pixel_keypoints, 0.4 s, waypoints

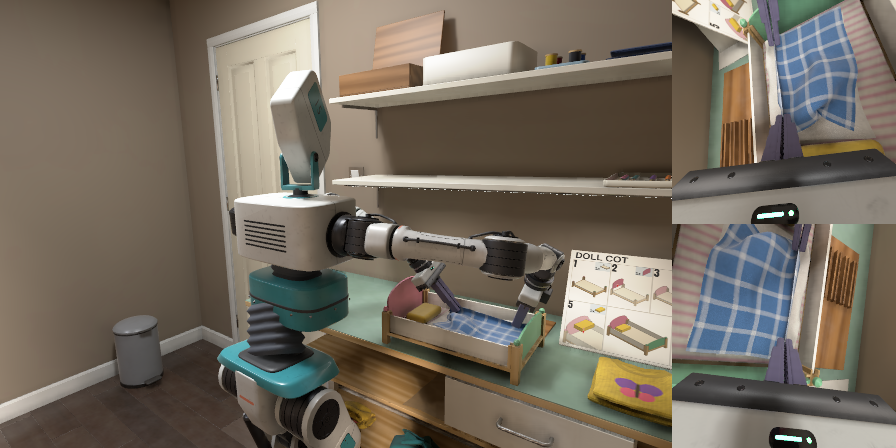R 539 291 1212, -3 79 62, 58 -49 65, 3. L 390 271 1333, 62 78 1, -59 48 -65, 2. Base. Camera 610, -4 -98 -18

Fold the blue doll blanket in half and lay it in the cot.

R690595485676643483679633488 L592573487614618489616614485 B499500500
